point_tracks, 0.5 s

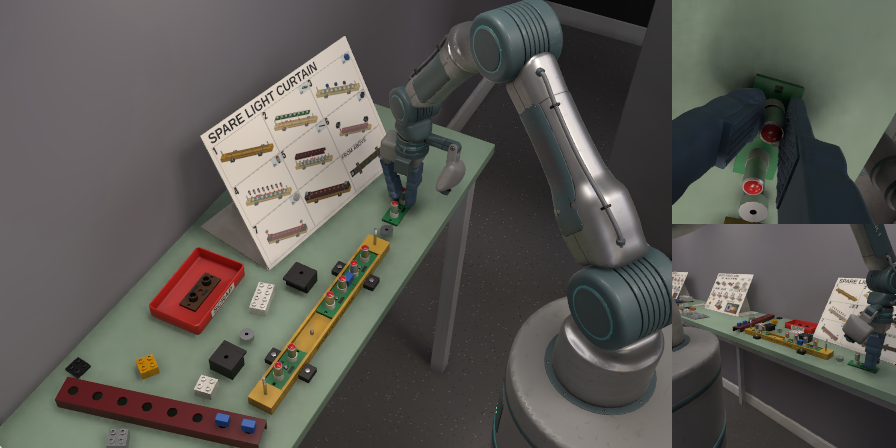R 150 -55 1812, 1 70 71, 87 34 -35, 15. Base. Camera 1276, 0 -70 -71
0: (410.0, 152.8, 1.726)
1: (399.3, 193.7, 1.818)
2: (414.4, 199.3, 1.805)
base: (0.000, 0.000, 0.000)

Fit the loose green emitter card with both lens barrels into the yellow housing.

0: (410.8, 143.5, 1.707)
1: (400.5, 185.3, 1.798)
2: (414.7, 190.5, 1.787)
